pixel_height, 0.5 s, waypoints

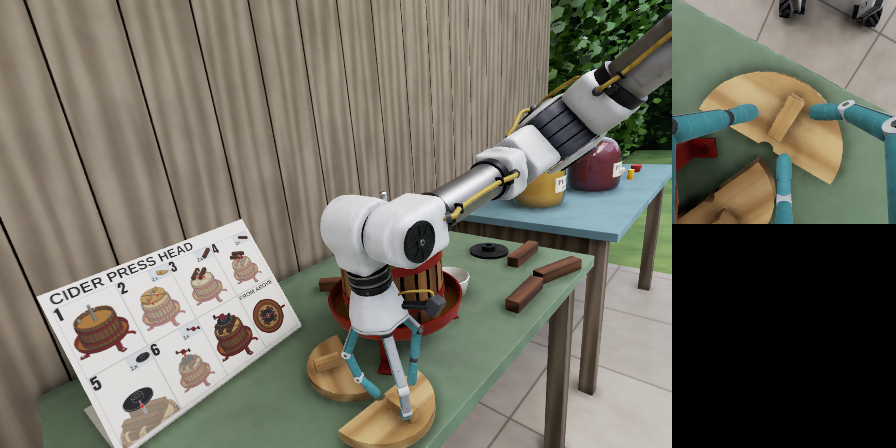R 34 436 461, 9 99 7, -77 12 -62, 55, tips 0 -35 200, 29 17 200, -29 17 200. Base. Camera 493, -4 30 95, 99 14 0

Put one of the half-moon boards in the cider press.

R397404034500500500501t500499500i500501500m500501500
